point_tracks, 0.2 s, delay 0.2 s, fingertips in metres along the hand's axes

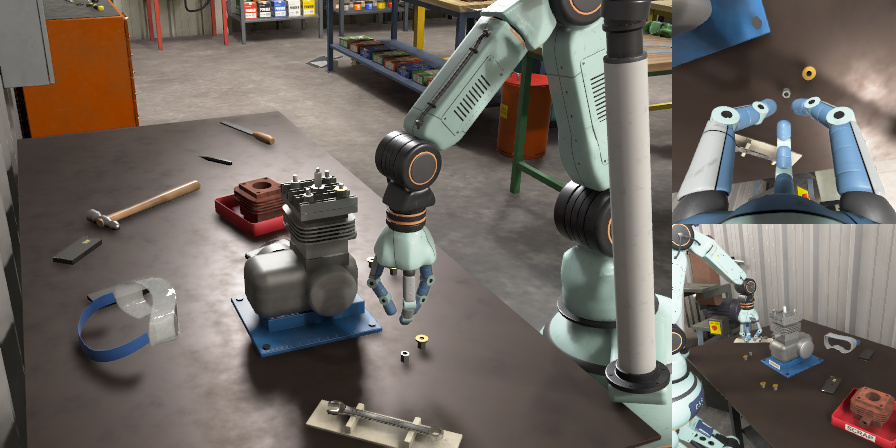R 106 136 1205, 1 91 42, 91 17 -38, 21, tips 0 -19 147, 16 9 146, -16 9 146. Base. Camera 711, 0 -91 -41
0: (404.2, 240.9, 1.154)
1: (389.6, 306.0, 1.213)
2: (414.3, 311.5, 1.197)
3 thumb: (0.000, -0.019, 0.147)
4 index: (0.016, 0.009, 0.146)
5 middle: (-0.016, 0.009, 0.146)
base: (0.000, 0.000, 0.000)

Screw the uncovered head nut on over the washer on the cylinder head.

0: (406.8, 272.1, 1.171)
1: (391.0, 336.4, 1.225)
2: (416.9, 339.6, 1.216)
4 index: (0.017, 0.009, 0.147)
5 middle: (-0.017, 0.009, 0.146)
